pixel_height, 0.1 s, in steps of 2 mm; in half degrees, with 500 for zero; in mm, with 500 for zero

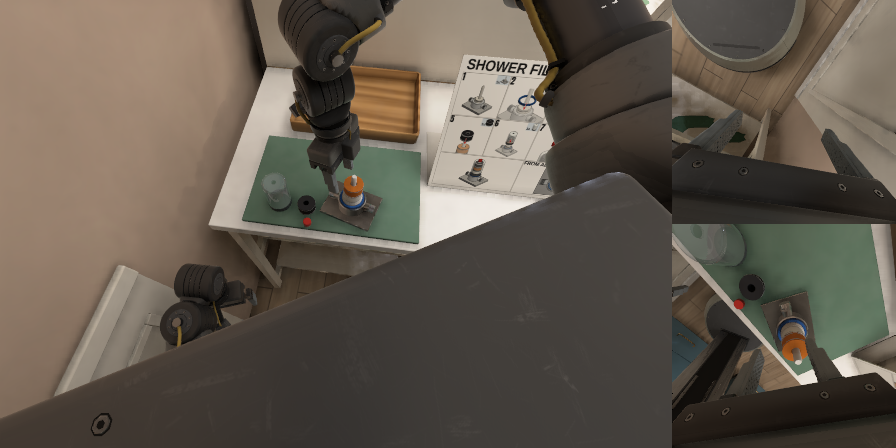R 10 493 352, 14 99 -7, 47 0 88, 58. L -280 774 133, -3 100 -5, -97 -4 -22, 110. Camera 1439, 0 90 44, 100 0 0

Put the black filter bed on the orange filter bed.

R317179465505516509506 L230305333500500500500
